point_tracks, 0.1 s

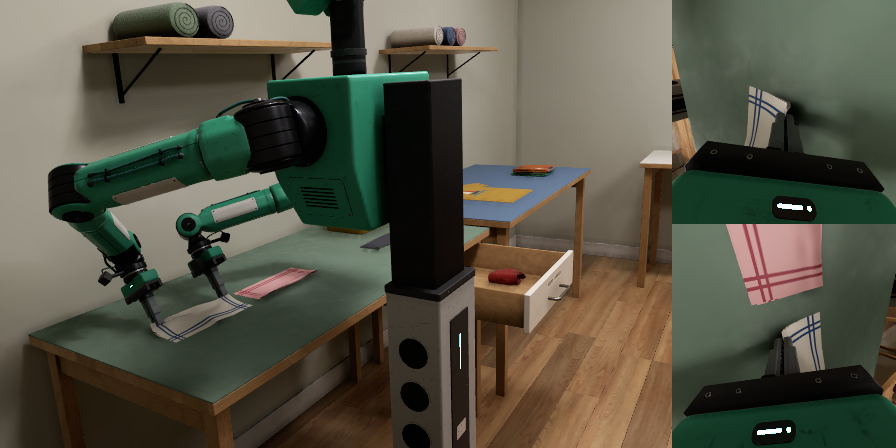R -321 192 1658, 46 88 -8, 68 -41 -61, 2. L -448 244 1480, 46 88 -9, -67 41 61, 2. Base. Camera 1387, -6 -97 -24
0: (201.9, 253.4, 1.668)
1: (218.6, 292.6, 1.665)
2: (223.0, 290.0, 1.652)
10: (136.2, 277.5, 1.490)
11: (154.6, 321.5, 1.486)
12: (158.8, 318.8, 1.473)
base: (0.000, 0.000, 0.000)

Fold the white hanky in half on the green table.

0: (201.4, 253.9, 1.669)
1: (218.2, 293.0, 1.667)
2: (222.3, 290.6, 1.654)
10: (135.8, 278.0, 1.493)
11: (154.1, 321.9, 1.488)
12: (158.0, 319.4, 1.476)
